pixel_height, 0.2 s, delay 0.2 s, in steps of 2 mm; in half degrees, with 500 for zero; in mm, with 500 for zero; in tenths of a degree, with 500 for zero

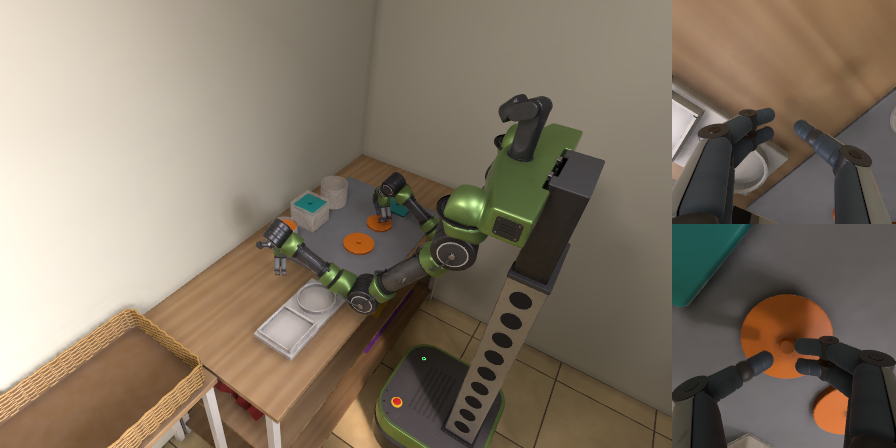R 251 1168 1512, 0 100 0, 35 0 -94, 20, tips 0 -19 130, 12 19 131, -12 18 130. L -142 1124 1134, 0 100 0, -1 0 100, 21, tips 0 20 145, 12 -18 146, -12 -18 146. Base. Camera 2009, 3 63 78, 100 -5 0

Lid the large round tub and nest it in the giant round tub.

R379218418500500500499t500500500i500500500m500500500 L281267443500500500501t500500500i500500500m500499500
